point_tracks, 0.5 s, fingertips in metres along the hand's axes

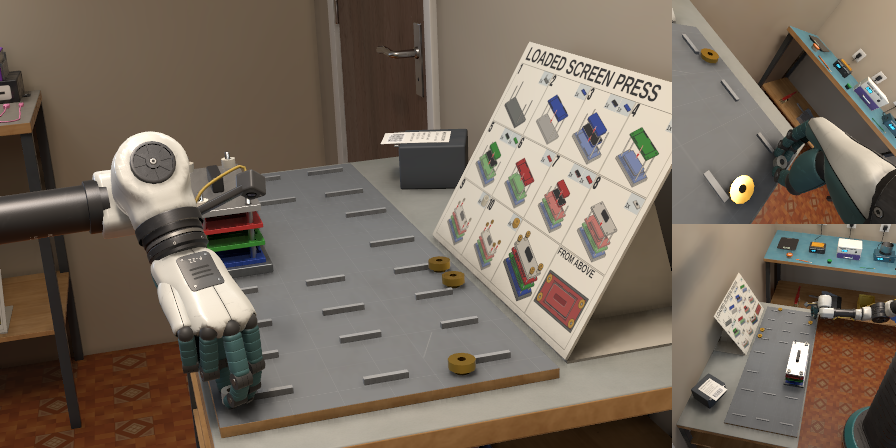R -101 158 938, 7 95 32, 55 23 -80, 13, tips 15 32 124, 24 59 125, 6 60 125, -10 41 59, -22 41 53. Base. Camera 1327, -7 -95 -32
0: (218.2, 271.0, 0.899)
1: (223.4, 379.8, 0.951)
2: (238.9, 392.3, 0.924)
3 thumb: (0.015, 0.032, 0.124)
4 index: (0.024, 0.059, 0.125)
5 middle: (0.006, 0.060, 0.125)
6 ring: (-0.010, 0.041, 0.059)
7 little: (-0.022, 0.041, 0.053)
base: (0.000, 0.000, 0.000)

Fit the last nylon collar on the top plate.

0: (210.5, 201.1, 0.878)
1: (219.2, 318.4, 0.924)
2: (228.8, 325.1, 0.908)
3 thumb: (0.016, 0.038, 0.122)
4 index: (0.023, 0.055, 0.124)
5 middle: (0.006, 0.057, 0.124)
6 ring: (-0.010, 0.042, 0.056)
7 little: (-0.022, 0.042, 0.051)
